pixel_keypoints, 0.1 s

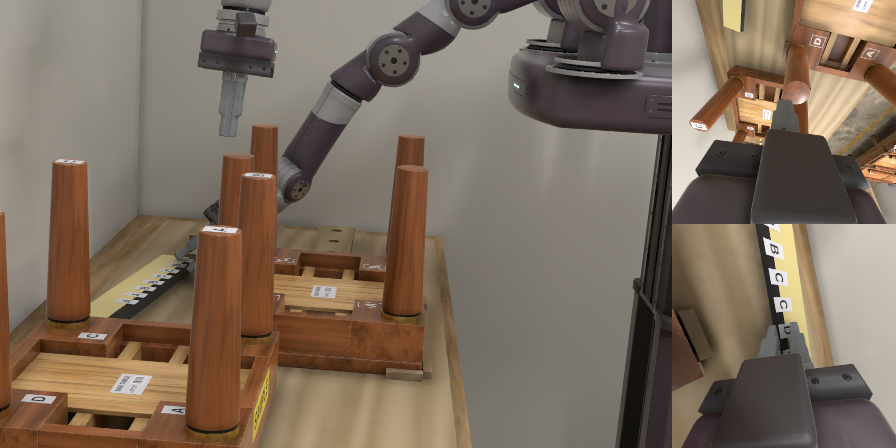R -251 62 1891, -76 62 -21, -63 -78 -4, 18. L -143 -128 1486, -14 99 10, 99 14 -3, 0. Base. Camera 1391, 6 -97 -22

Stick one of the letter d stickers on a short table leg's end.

R405484500358563500344537500 L404220500 B500500500
